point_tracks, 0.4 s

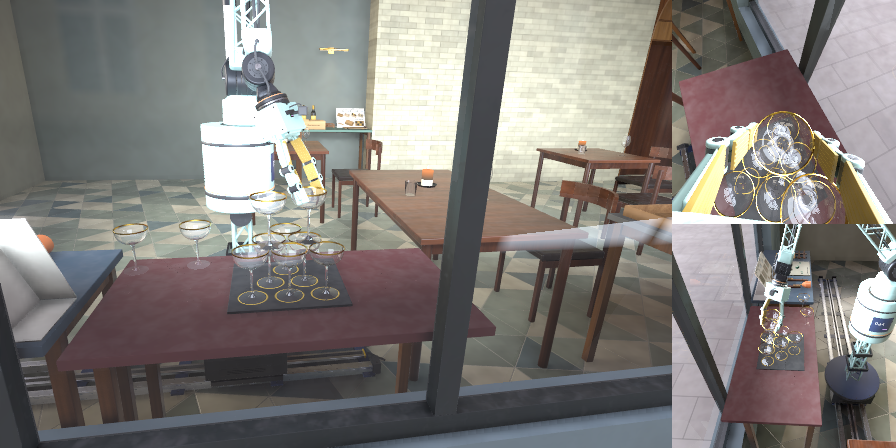R -72 -88 1134, 38 91 14, -36 28 -89, 97. Base. Camera 1340, 3 -95 -31
0: (291.0, 149.5, 1.117)
1: (317.1, 186.2, 1.185)
2: (299.0, 195.5, 1.082)
base: (0.000, 0.000, 0.000)

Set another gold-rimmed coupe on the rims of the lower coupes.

0: (289.5, 153.6, 1.120)
1: (314.9, 190.4, 1.184)
2: (298.3, 199.2, 1.089)
